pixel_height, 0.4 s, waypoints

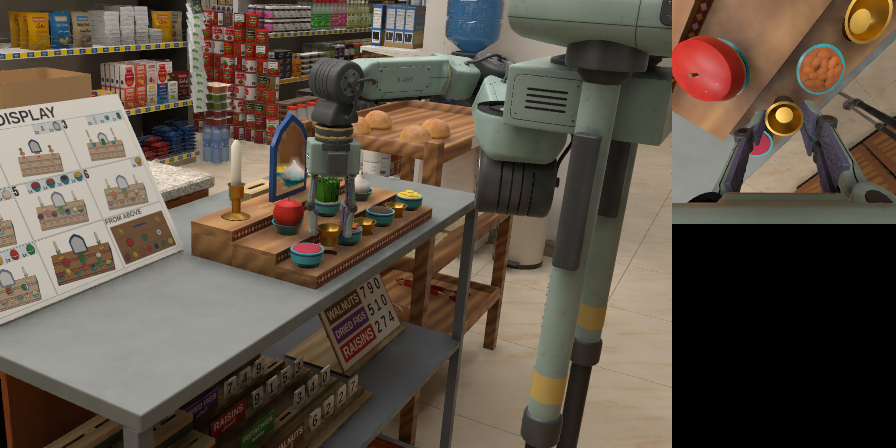R 10 398 1204, 0 100 -1, 98 0 17, 44. Base. Camera 475, 2 31 95, 100 -5 0

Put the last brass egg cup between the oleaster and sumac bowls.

R328225074501499501496 B500500500
